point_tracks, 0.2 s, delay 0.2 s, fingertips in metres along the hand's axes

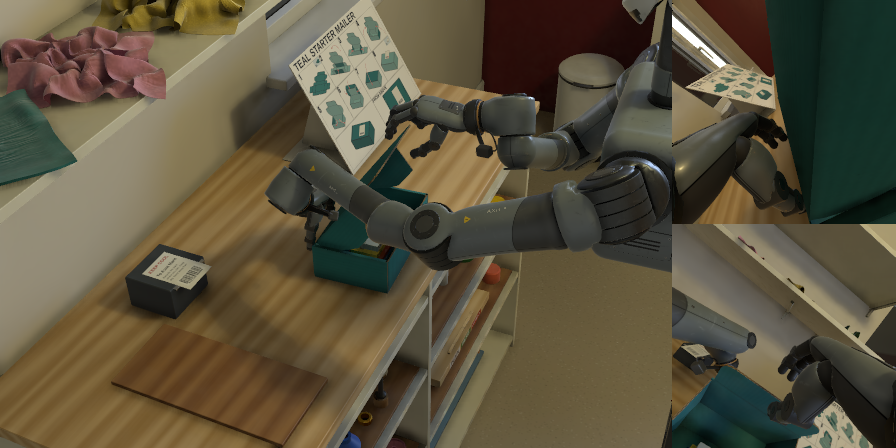R 130 -156 1794, -54 50 68, -75 -65 -11, 42, tips 16 18 123, 26 76 124, 6 76 125, -13 40 66. L -37 7 1980, 2 70 72, -30 69 -66, 80, tips 16 2 123, 28 -95 124, 6 -94 124, -13 -41 67. Base. Camera 1248, -5 -80 -60
0: (442.4, 103.5, 1.712)
1: (415.7, 151.4, 1.797)
2: (391.4, 129.7, 1.790)
3 thumb: (0.016, 0.018, 0.123)
4 index: (0.026, 0.076, 0.124)
5 middle: (0.006, 0.076, 0.125)
6 ring: (-0.013, 0.040, 0.066)
10: (314.9, 184.8, 1.895)
11: (309.5, 243.1, 1.948)
12: (324.6, 210.3, 2.013)
13 thumb: (0.016, 0.002, 0.123)
14 index: (0.028, -0.095, 0.124)
15 middle: (0.006, -0.094, 0.124)
16 ring: (-0.013, -0.041, 0.067)
base: (0.000, 0.000, 0.000)

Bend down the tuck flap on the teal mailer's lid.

0: (433.5, 115.3, 1.736)
1: (404.4, 159.6, 1.820)
2: (385.5, 142.2, 1.814)
3 thumb: (0.017, 0.024, 0.123)
4 index: (0.026, 0.071, 0.124)
5 middle: (0.006, 0.070, 0.124)
6 ring: (-0.013, 0.040, 0.067)
10: (314.3, 184.5, 1.895)
11: (308.8, 242.8, 1.948)
12: (323.9, 210.0, 2.014)
15 middle: (0.006, -0.095, 0.124)
